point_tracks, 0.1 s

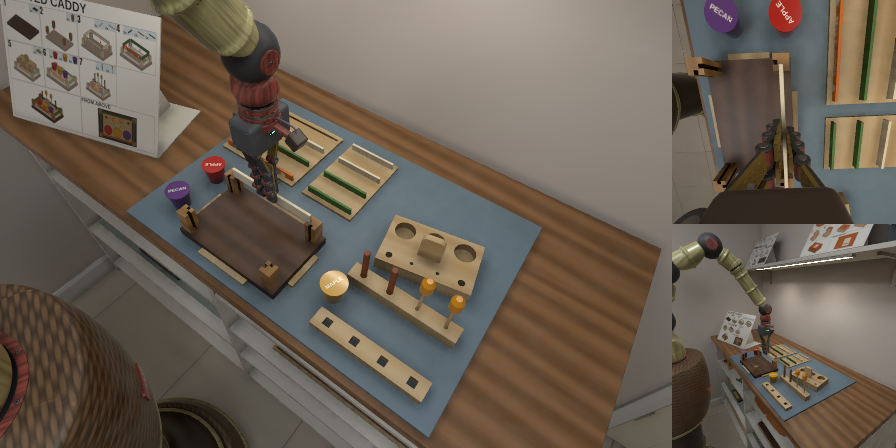R -127 -68 792, -3 61 79, 59 -63 51, 5. Base. Camera 695, 3 -61 -79
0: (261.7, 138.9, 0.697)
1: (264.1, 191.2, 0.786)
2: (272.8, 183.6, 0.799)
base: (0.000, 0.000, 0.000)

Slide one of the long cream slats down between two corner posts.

0: (262.3, 140.6, 0.700)
1: (265.4, 191.8, 0.790)
2: (272.5, 185.6, 0.801)
